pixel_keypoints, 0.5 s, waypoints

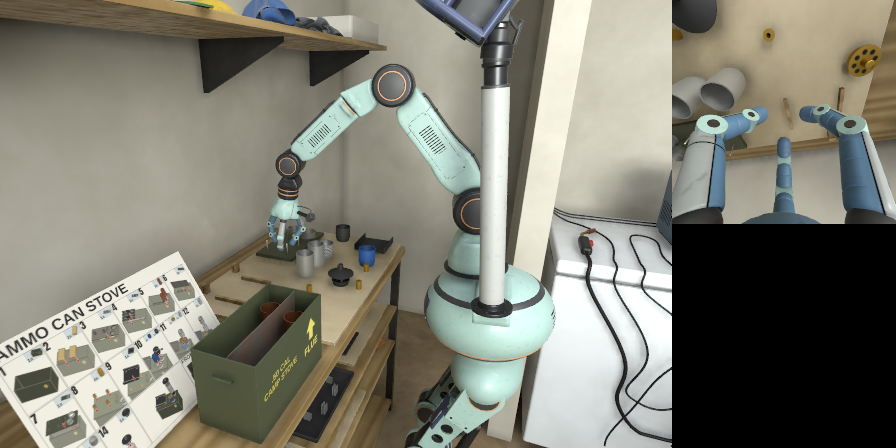R -161 55 1284, -14 90 41, -89 6 -44, 42, tips 0 -29 146, 25 14 147, -25 15 147. Base. Camera 659, 0 -94 -34

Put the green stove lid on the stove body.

R457457641458501639446506635t500500500i500500500m500500500 B500500500
